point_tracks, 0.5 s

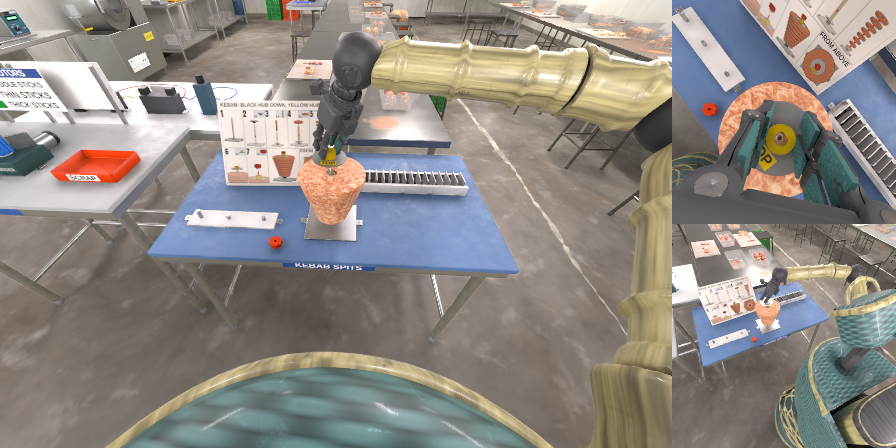R -21 -202 650, -25 35 90, 83 -41 39, 32. Base. Head 6 47. Camera 1316, 0 -68 -73
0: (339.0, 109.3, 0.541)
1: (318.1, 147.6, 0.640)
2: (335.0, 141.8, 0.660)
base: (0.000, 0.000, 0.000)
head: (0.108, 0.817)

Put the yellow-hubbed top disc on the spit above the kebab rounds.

0: (339.8, 109.2, 0.542)
1: (319.9, 147.2, 0.641)
2: (334.9, 142.0, 0.659)
